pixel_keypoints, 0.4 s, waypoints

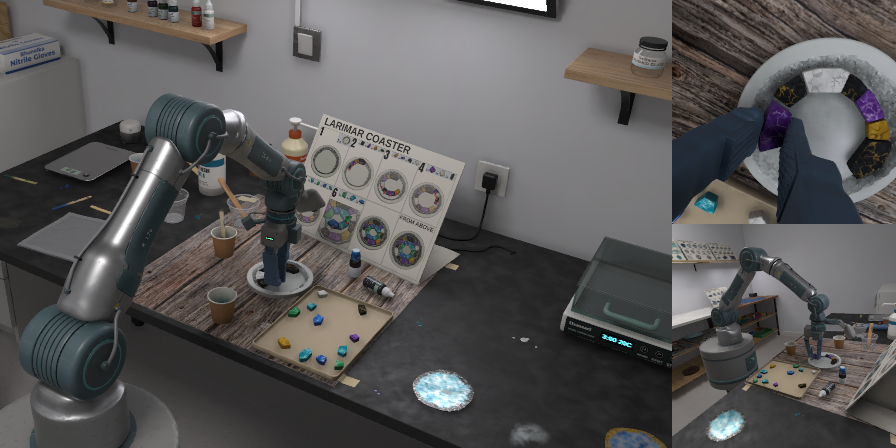R -132 119 1834, -8 90 43, 31 -39 87, 18. Base. Camera 1034, 5 -87 -49

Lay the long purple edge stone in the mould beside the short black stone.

R444509501439585503444576500 B500501500
